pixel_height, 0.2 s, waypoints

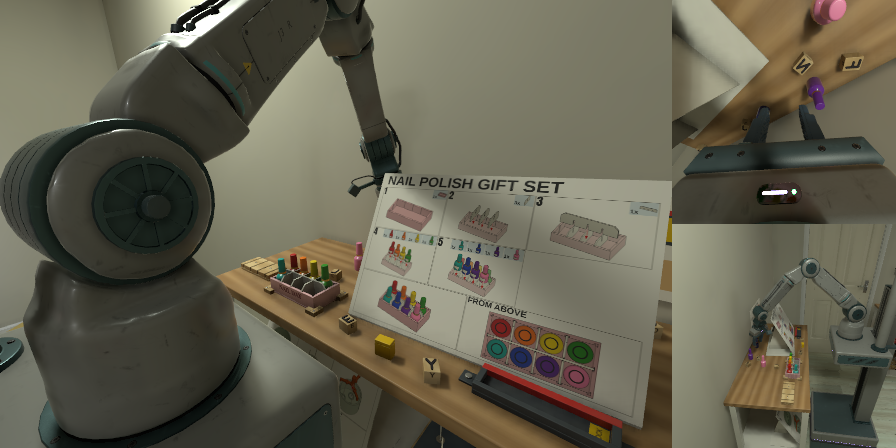R 158 233 722, 28 96 -1, -22 7 97, 42. Base. Camera 341, -2 27 96, 100 6 0

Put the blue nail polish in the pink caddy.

R420235104500504502500 B500500500
